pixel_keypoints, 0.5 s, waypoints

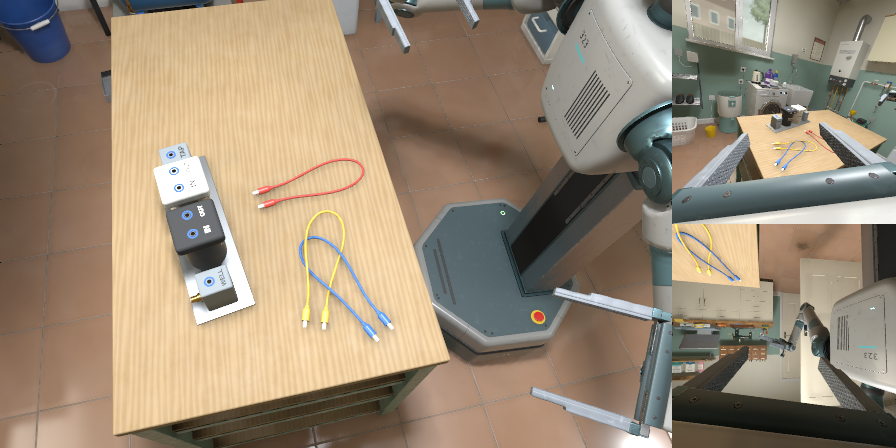R 192 -357 903, 37 90 -21, 93 -36 8, 128. L 298 165 670, -92 -23 33, 29 -94 16, 128. Base. Camera 1802, 4 -48 -88

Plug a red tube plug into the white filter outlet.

R577140499567232499639193500 L813717499728597499704753499 B531536561
